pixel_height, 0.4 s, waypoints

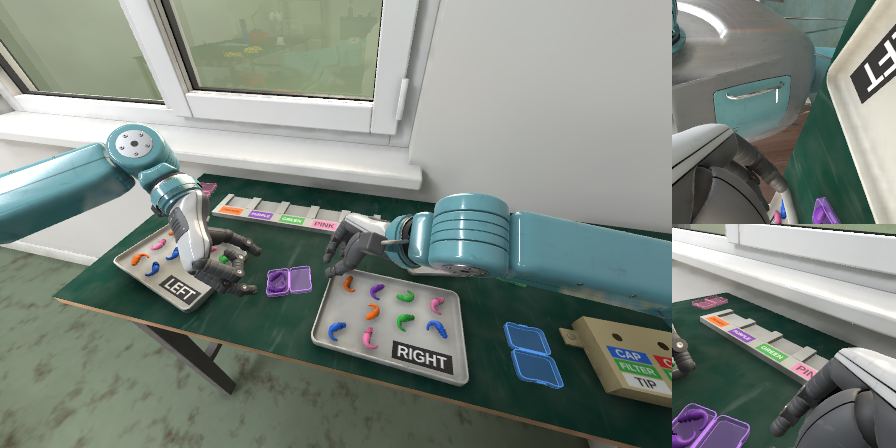R -9 316 248, -57 82 -8, -15 0 99, 5, tips 15 32 124, 15 61 126, 7 43 74. L -135 309 231, 69 72 9, -14 1 99, 40, tips 15 -9 124, 15 -84 126, 7 -44 74. Base. Camera 357, 0 68 74, 100 0 0

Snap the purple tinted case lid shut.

R325271019500500500499t500500500i501499500m500500500 L270278016500500500500t500500500i500500500m500500500 B500500500
